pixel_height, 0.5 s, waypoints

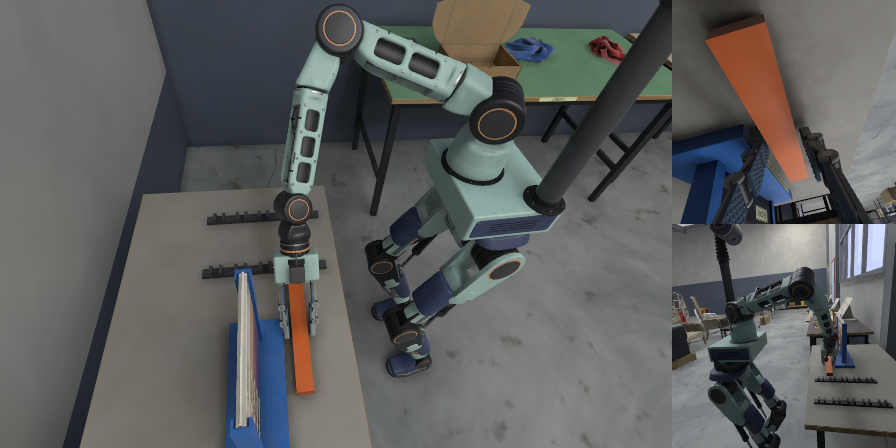R -24 810 378, 9 82 -57, 99 0 15, 45. Base. Camera 838, 6 76 65, 100 -7 0

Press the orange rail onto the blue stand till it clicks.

R298326028500500500455
